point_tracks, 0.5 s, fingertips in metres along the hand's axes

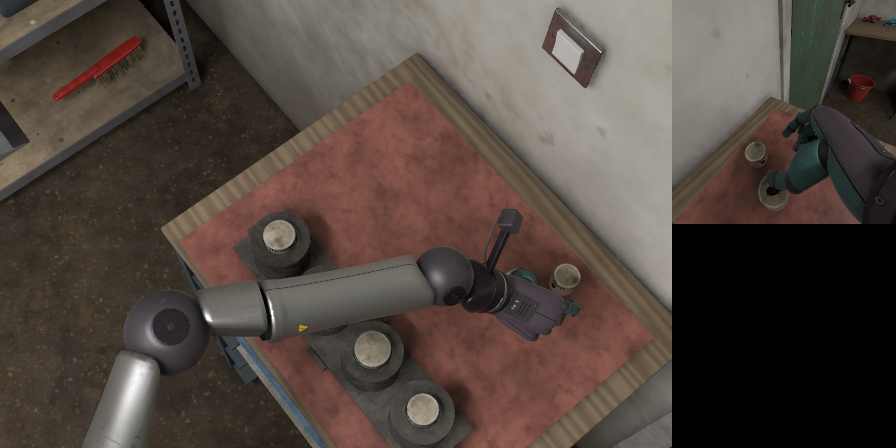R 308 95 1298, 36 -11 92, 79 56 -24, 35, tips 15 12 124, 15 82 125, 6 43 74, -10 40 66, -22 39 60. Camera 1329, -1 -39 -92
0: (534.9, 305.0, 1.187)
1: (532.0, 277.7, 1.305)
2: (564.3, 299.9, 1.291)
3 thumb: (0.015, 0.012, 0.124)
4 index: (0.015, 0.082, 0.125)
5 middle: (0.006, 0.043, 0.074)
6 ring: (-0.010, 0.040, 0.066)
7 little: (-0.022, 0.039, 0.060)

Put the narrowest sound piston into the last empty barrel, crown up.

0: (559.7, 282.0, 1.214)
1: (554.6, 257.0, 1.332)
2: (586.6, 278.5, 1.318)
3 thumb: (0.016, 0.012, 0.124)
4 index: (0.015, 0.081, 0.125)
5 middle: (0.007, 0.043, 0.074)
